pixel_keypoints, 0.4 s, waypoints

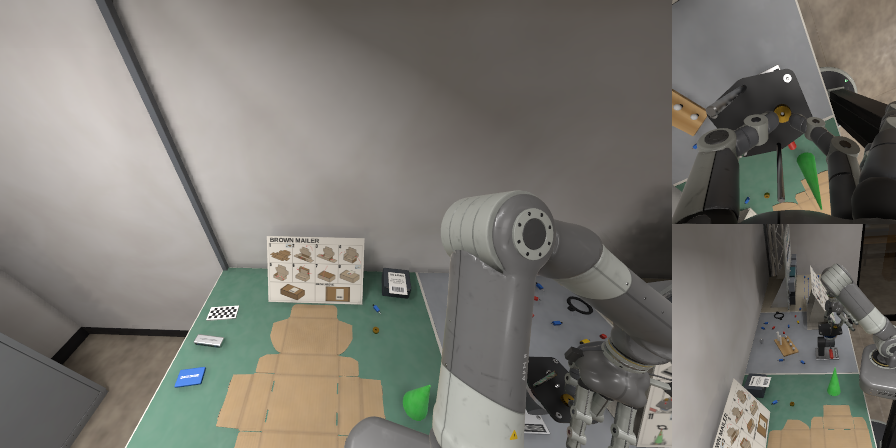R 571 412 536, 5 84 54, -50 48 -72, 12, tips 0 -19 175, 30 122 159, 0 17 177, -30 121 160. Base. Camera 904, 0 -79 -62

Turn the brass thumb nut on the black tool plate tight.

R773720495727742505747770491t500498500i500503498m500502501r500503497 B500500500
